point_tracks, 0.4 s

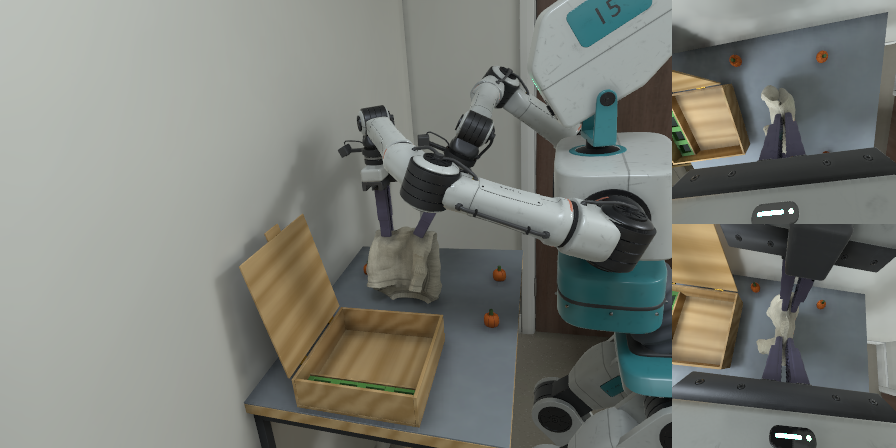R 195 14 1114, -33 80 50, 37 -37 85, 7. L 121 15 1149, 15 93 34, 38 -37 85, 6. Base. Camera 609, -14 -93 -34
0: (443.2, 185.1, 1.054)
1: (418.6, 231.2, 1.102)
2: (421.3, 226.7, 1.125)
10: (380.3, 180.6, 1.108)
11: (387.7, 227.1, 1.160)
12: (384.5, 231.3, 1.137)
base: (0.000, 0.000, 0.000)

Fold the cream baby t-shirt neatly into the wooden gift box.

0: (442.0, 167.3, 1.040)
1: (417.2, 214.8, 1.089)
2: (419.9, 210.6, 1.112)
10: (378.5, 164.0, 1.095)
11: (386.2, 211.8, 1.147)
12: (382.8, 215.9, 1.124)
